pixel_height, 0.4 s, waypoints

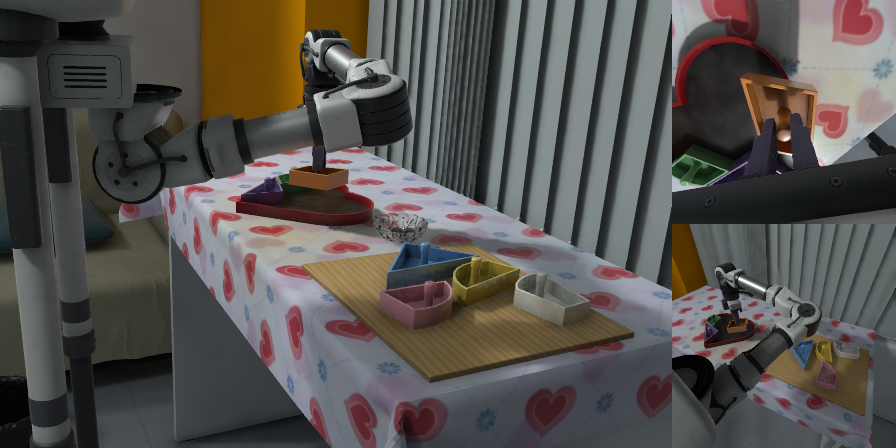R -19 332 1402, 0 100 -1, -20 -1 -98, 14. Base. Camera 456, 1 31 95, 100 -4 0

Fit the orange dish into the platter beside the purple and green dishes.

R306155115501431500493 B500501500
